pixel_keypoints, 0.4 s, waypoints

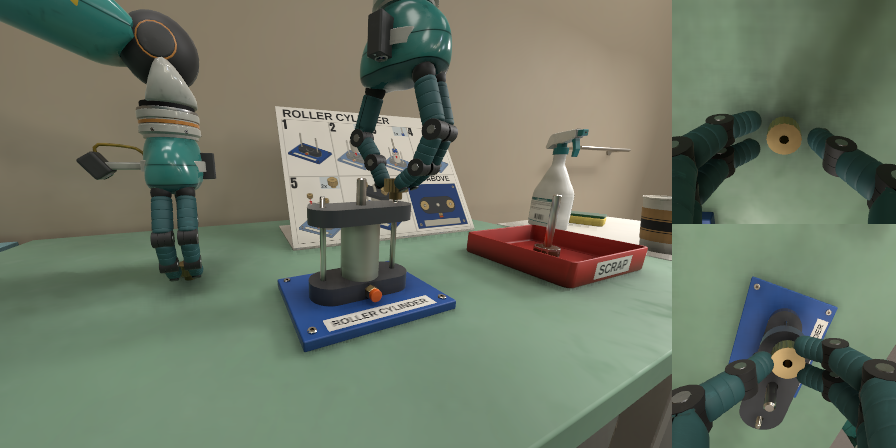R 63 -53 262, -1 97 23, 71 16 -69, 15, tips 0 -16 145, 12 15 146, -12 16 146. L -190 45 314, -1 98 21, -39 -20 90, 34, tips 0 26 145, 12 -24 147, -12 -25 147. Base. Head 1 13. Camera 140, 0 -98 -22

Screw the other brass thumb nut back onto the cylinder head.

R566236499552425488565426512t500518492i500486494m500486494 L340408501355543488350560516t500493500i500504500m500508500 B500500500
